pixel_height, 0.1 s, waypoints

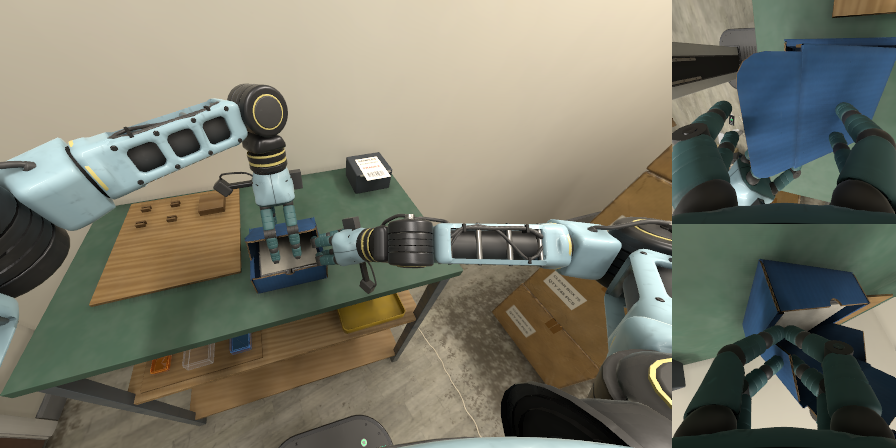R -32 427 333, -66 61 45, -72 -32 -62, 0, tips 19 -6 131, 19 7 131, -19 9 132, -19 -8 130. L -101 361 313, 5 97 -22, -24 23 94, 104, tips 18 60 131, 19 -60 131, -19 -60 131, -19 60 131. Base. Head -15 47. Camera 521, 0 73 68, 100 0 0

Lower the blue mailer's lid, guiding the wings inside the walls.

R320246093500500500500t500503499i500496498m500493497r500505498 L283236152500500500499t500500500i500500500m500500500r500500500 B500500500 E500500
